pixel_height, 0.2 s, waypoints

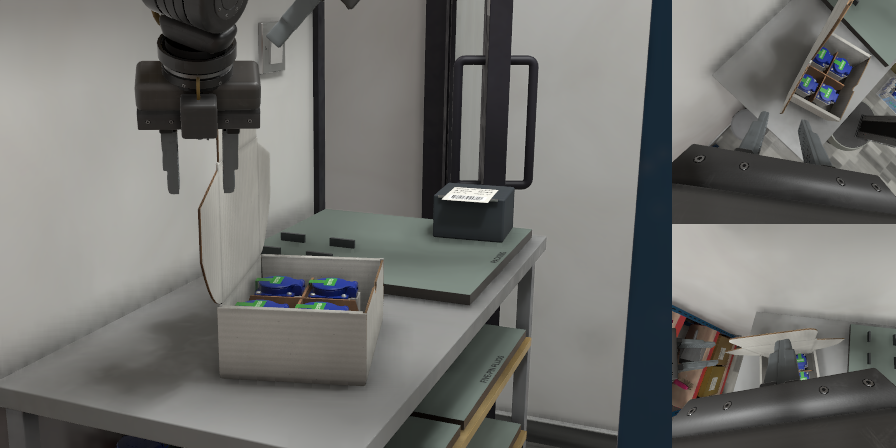R -67 48 1114, -67 75 2, 4 1 100, 0. L -133 178 900, -7 90 43, 99 1 14, 42. Base. Camera 424, 0 24 97, 100 0 0

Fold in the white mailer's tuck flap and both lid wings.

R222045366501472498500 L199178246499500501500 B500500499
